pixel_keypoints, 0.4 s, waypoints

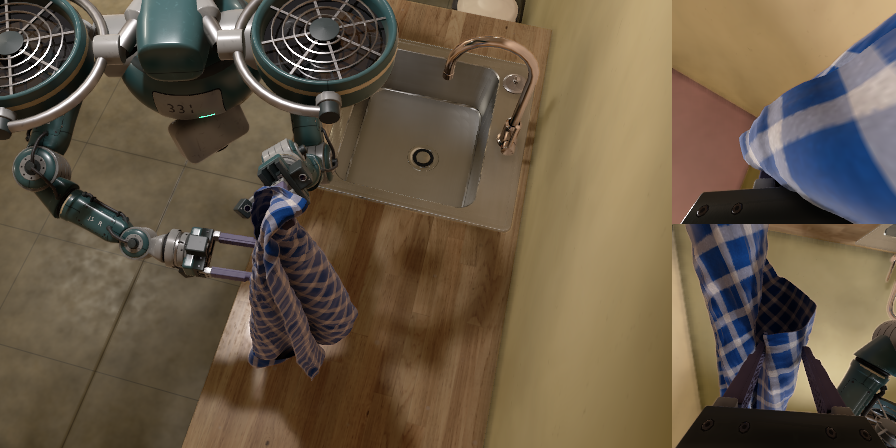R -129 68 1171, 99 14 -3, 14 -89 43, 52. L -67 -9 858, 8 41 -91, 55 74 39, 3. Camera 1458, 0 -44 -90

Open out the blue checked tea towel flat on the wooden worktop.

R362540500424580501431530499 L448440500454500501442477499
